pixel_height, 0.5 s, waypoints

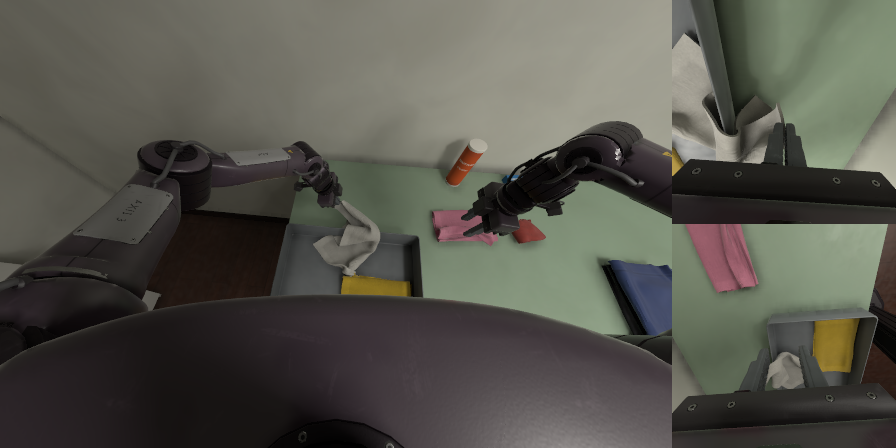R 349 526 273, -14 99 8, -11 6 -99, 36. L 1 696 463, 30 94 18, 12 -22 97, 2. Base. Head 0 62. Camera 846, 0 88 47, 100 0 0

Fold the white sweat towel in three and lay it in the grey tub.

R467224320 L328202121502499503498 B500500500
